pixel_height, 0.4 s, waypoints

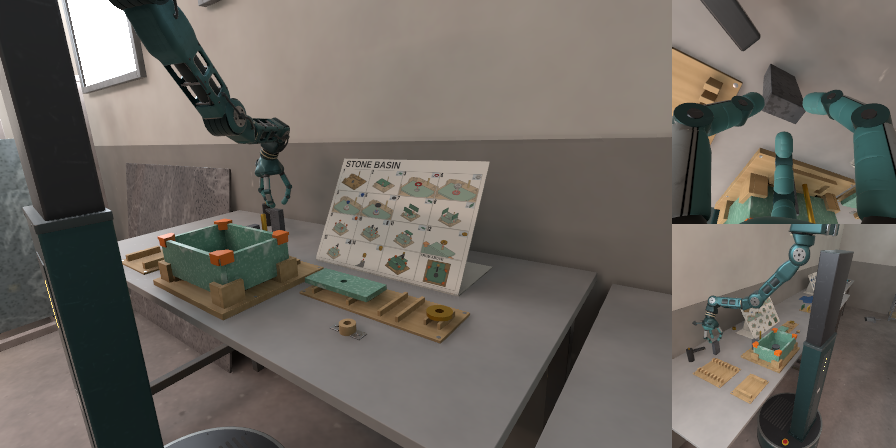R -227 265 1316, 8 99 -7, 78 -10 -62, 41, tips 0 -29 153, 25 14 152, -25 14 153. Base. Camera 383, -2 26 96, 100 7 0

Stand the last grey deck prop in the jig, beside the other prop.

R274210085500500499499t500501500i501500500m500500500 B500500500
